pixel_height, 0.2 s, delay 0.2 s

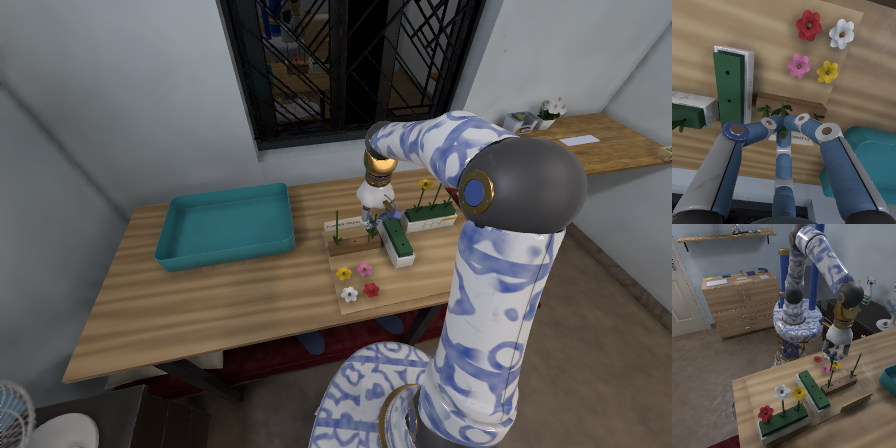R 97 534 478, 0 100 1, -99 0 11, 1, tips 0 -9 146, 7 4 146, -7 4 146. Base. Camera 717, 0 75 66, 100 0 0

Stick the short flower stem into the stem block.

R398218205499468499499t500509495i490494494m510494494 B500500500
